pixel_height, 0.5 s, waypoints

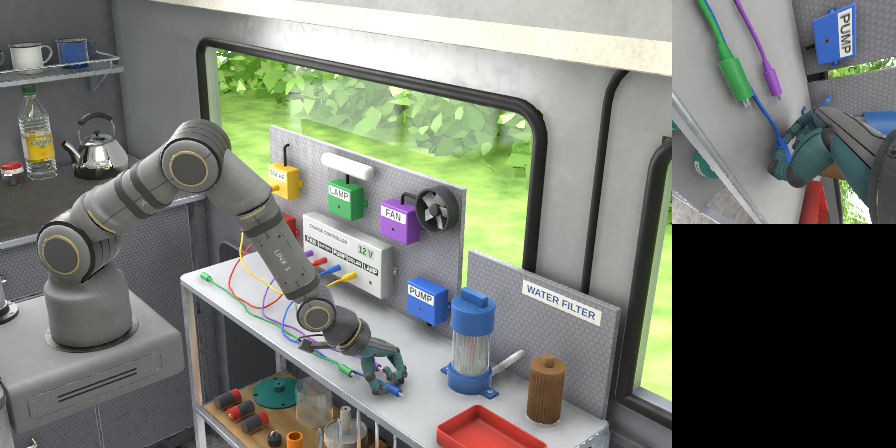R 89 747 1102, 31 88 -35, 75 0 66, 3, tips 15 27 89, 15 49 91, 5 36 58. Base. Camera 747, 0 37 93, 100 1 0

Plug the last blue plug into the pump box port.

R386376026498487502497t500506498i501493497m500500497 B500500500
